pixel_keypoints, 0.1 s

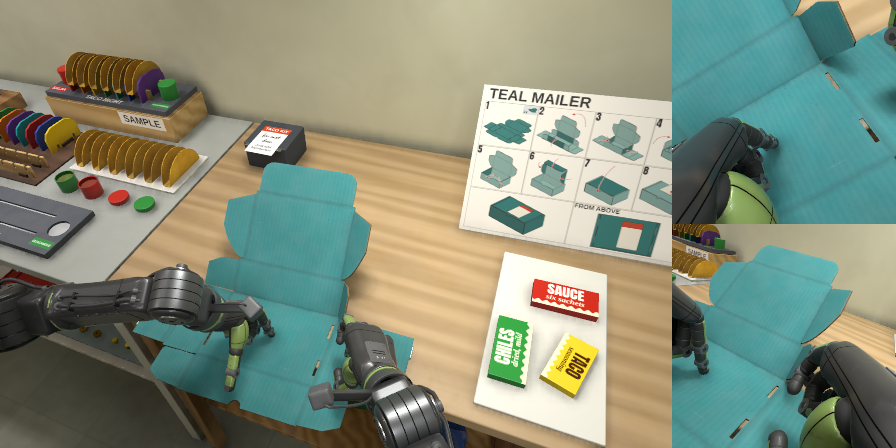R 2 215 762, -38 41 83, 6 -88 46, 22, tips 16 21 106, 17 72 107, 6 44 73, -10 40 65, -21 39 58. L -138 224 808, 16 89 43, -33 45 -83, 92, tips 13 31 114, 15 -108 123, 6 -44 75, -10 -40 67, -21 -39 60. Base. Camera 1580, -7 -72 -69

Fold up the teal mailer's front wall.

R508713469483750479481703478t500496500i499504501m500500501r500500501l500500501 L404614517403736508432672511t500500500i500496497m500500500r500500501l500500500 B500500500
